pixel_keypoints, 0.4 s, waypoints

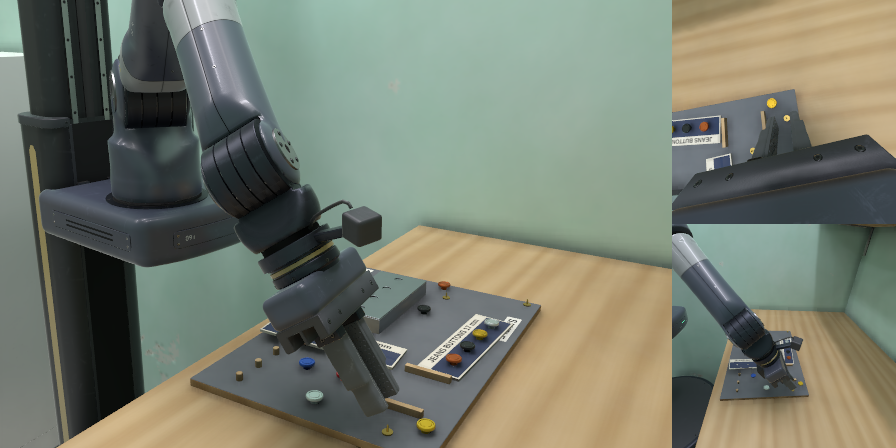R 36 147 580, 49 87 2, -41 26 -88, 20. Camera 355, 2 -96 -29

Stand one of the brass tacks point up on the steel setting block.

R485603497559764497544798497
